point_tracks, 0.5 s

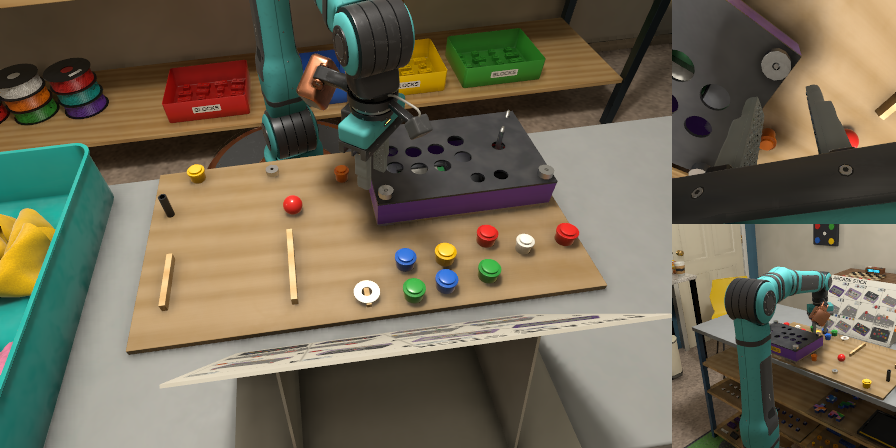R 58 -83 728, 6 66 75, -56 64 -52, 38. Camera 610, -6 -66 -75
0: (371.7, 107.8, 0.638)
1: (380.5, 161.0, 0.743)
2: (361.7, 182.0, 0.713)

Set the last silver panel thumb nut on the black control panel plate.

0: (306.4, 91.8, 0.685)
1: (308.2, 143.6, 0.793)
2: (320.3, 163.2, 0.758)
